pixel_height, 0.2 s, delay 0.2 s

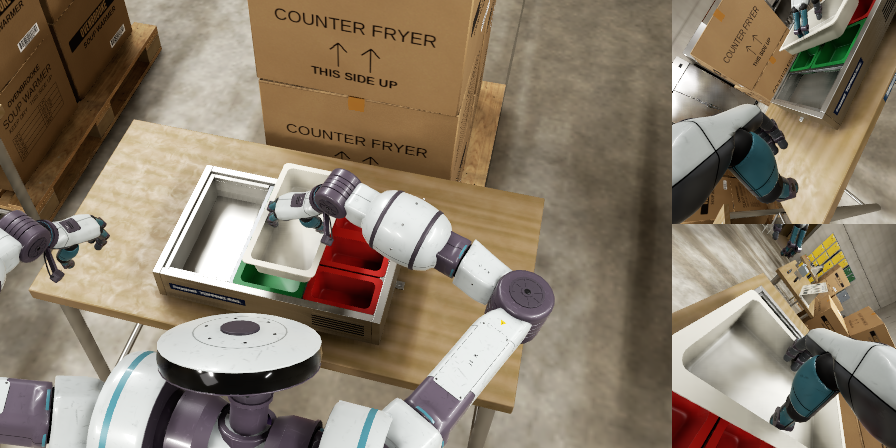R -109 1495 1178, 10 95 31, -95 0 31, 91, tips 15 9 155, 32 124 153, 6 116 158. L -608 1454 1073, -23 95 20, -65 0 -76, 54, tips 21 -21 153, 30 -95 154, 6 -95 154. Base. Camera 1678, -1 78 62, 100 2 0

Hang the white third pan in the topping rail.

R260215183501500501528t500465492i500514495m500516498 L082251225500500500501t500500500i500500500m500500500 B500500500
